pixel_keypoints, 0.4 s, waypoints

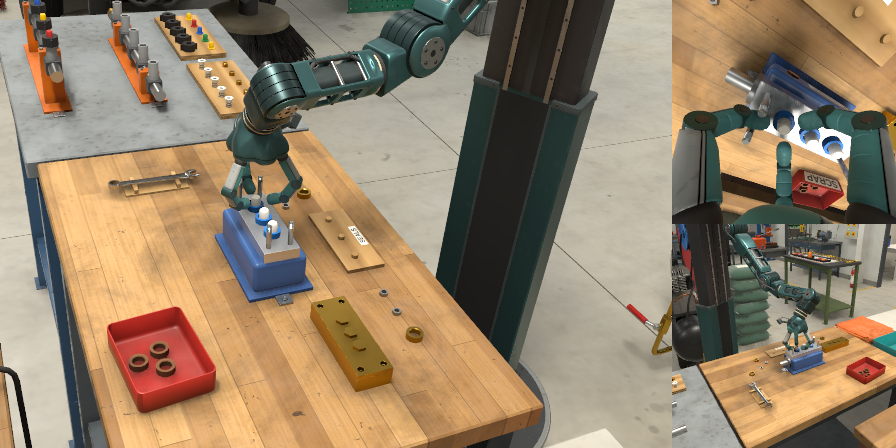R -134 -37 1316, -9 83 55, 41 53 -74, 36, tips 0 -26 137, 23 13 136, -23 13 136. Base. Camera 807, 9 -83 -55

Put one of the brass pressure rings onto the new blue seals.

R433325504424409506435436503t500500500i500500500m500500500 B500500500
